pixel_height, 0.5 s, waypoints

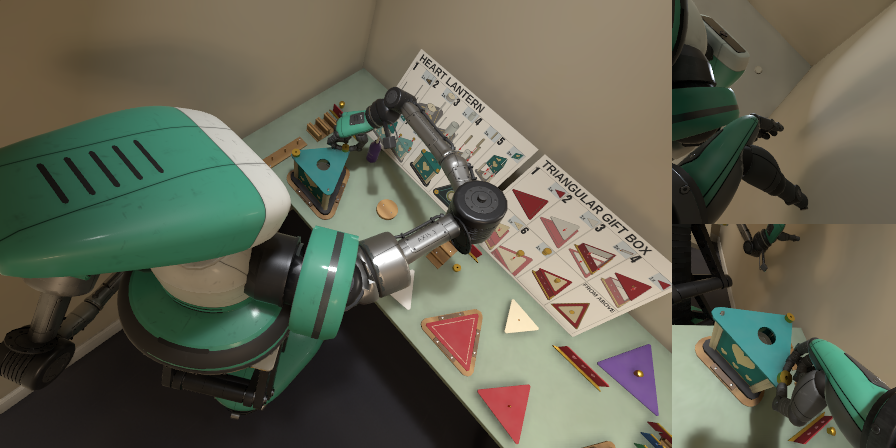R 108 814 572, -1 100 1, -100 -1 7, 7, tips 18 32 107, 19 63 109, 7 44 71, -10 40 65, -21 40 58. L -416 705 424, -52 -54 66, -60 78 17, 96, tips 15 12 123, 21 -106 124, 4 -106 125, -13 -107 122, -28 -104 102. Base. Camera 945, 9 92 39, 99 -10 0

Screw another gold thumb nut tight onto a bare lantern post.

R344149131500500500506t495496499i505503499m500500500r500500500l500500500 L118162240t500500500 B500500500
